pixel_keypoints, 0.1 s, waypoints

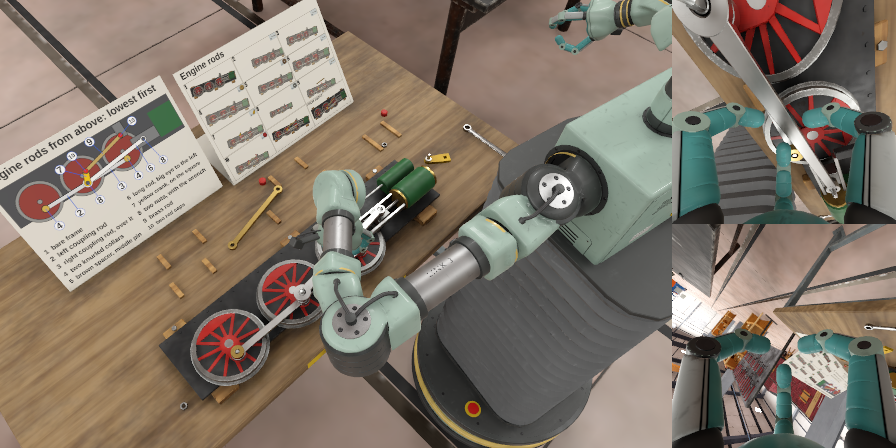R 548 -489 1331, -69 -6 72, -43 84 -34, 34, tips 0 -25 133, 22 13 133, -21 12 133. L 10 71 1133, 2 53 85, -77 -53 35, 42, tips 0 29 132, 26 -15 133, -25 -15 132. Base. Camera 1071, 0 -54 -84

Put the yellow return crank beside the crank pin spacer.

R766192500719195501713222499t500501500i500500500m500500500 L504500494491532495516559493t500501500i500500500m500500499 B500500499
